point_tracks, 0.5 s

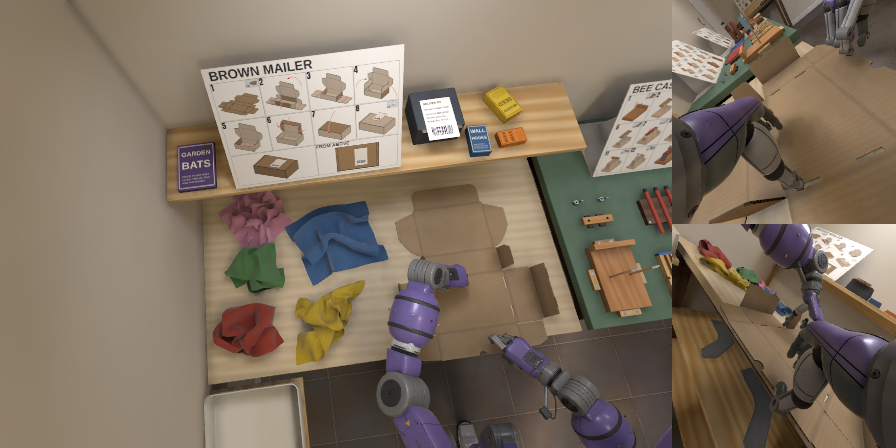R 453 349 1136, -25 4 97, -65 -75 -13, 28, tips 16 17 106, 16 76 108, 6 44 75, -10 40 66. L 329 183 1191, 0 32 95, -99 16 -5, 57, tips 15 3 125, 15 -96 125, 6 -43 74, -10 -40 66. Base. Camera 1216, -1 -32 -95
0: (525.7, 358.6, 1.020)
1: (500.6, 352.6, 1.139)
2: (490.6, 340.6, 1.133)
3: (0.016, 0.017, 0.106)
4: (0.016, 0.076, 0.108)
5: (0.006, 0.044, 0.075)
6: (-0.010, 0.040, 0.066)
10: (457.8, 277.2, 1.077)
11: (433.5, 287.2, 1.189)
12: (458.9, 282.8, 1.193)
13: (0.015, 0.003, 0.125)
14: (0.015, -0.096, 0.125)
15: (0.006, -0.043, 0.074)
16: (-0.010, -0.040, 0.066)
base: (0.000, 0.000, 0.000)

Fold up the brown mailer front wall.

0: (521.6, 358.5, 1.044)
1: (497.5, 352.6, 1.163)
2: (487.8, 340.6, 1.157)
10: (456.9, 278.2, 1.085)
11: (432.8, 288.0, 1.197)
12: (458.1, 283.5, 1.201)
